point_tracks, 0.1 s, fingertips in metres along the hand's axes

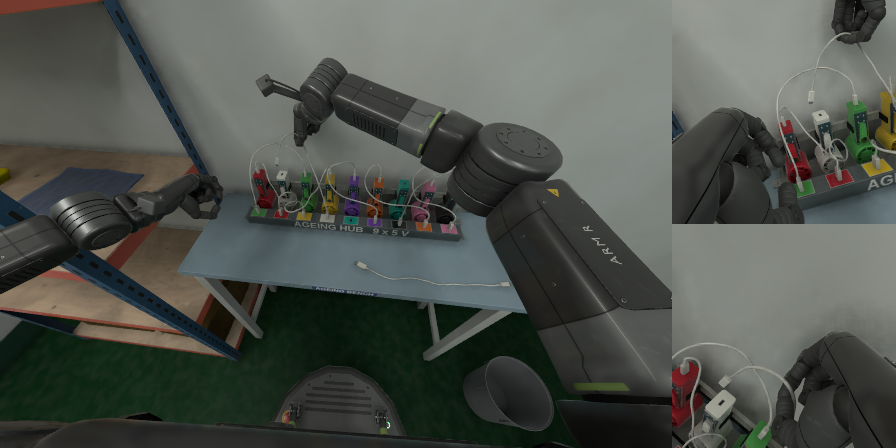R -104 -218 599, -29 55 78, -14 -83 54, 0, tips 17 42 107, 19 51 108, 6 43 71, -10 40 62, -21 40 56. L -278 -49 543, 44 29 85, -1 95 -32, 7, tips 18 -31 107, 18 -63 108, 7 -44 74, -10 -40 66, -21 -39 60. Base. Camera 579, 0 -65 -76
0: (304.5, 97.1, 0.506)
1: (296.5, 143.9, 0.594)
2: (296.1, 139.2, 0.605)
3 thumb: (0.017, 0.042, 0.107)
4 index: (0.019, 0.051, 0.108)
5 middle: (0.006, 0.043, 0.071)
6 ring: (-0.010, 0.040, 0.062)
7 little: (-0.021, 0.040, 0.056)
10: (167.0, 180.4, 0.441)
11: (219.4, 208.0, 0.539)
12: (221.4, 197.6, 0.548)
13 thumb: (0.018, -0.031, 0.107)
14 index: (0.018, -0.063, 0.108)
15 middle: (0.007, -0.044, 0.074)
16 ring: (-0.010, -0.040, 0.066)
17 little: (-0.021, -0.039, 0.060)
base: (0.000, 0.000, 0.000)

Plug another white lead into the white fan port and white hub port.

0: (304.6, 97.1, 0.506)
1: (296.5, 144.0, 0.594)
2: (296.2, 139.2, 0.605)
3 thumb: (0.021, 0.061, 0.093)
4 index: (0.023, 0.033, 0.094)
5 middle: (0.006, 0.043, 0.068)
6 ring: (-0.010, 0.041, 0.060)
7 little: (-0.021, 0.040, 0.054)
10: (167.0, 180.4, 0.442)
11: (219.5, 208.0, 0.539)
12: (221.5, 197.5, 0.548)
13 thumb: (0.018, -0.030, 0.107)
15 middle: (0.007, -0.044, 0.073)
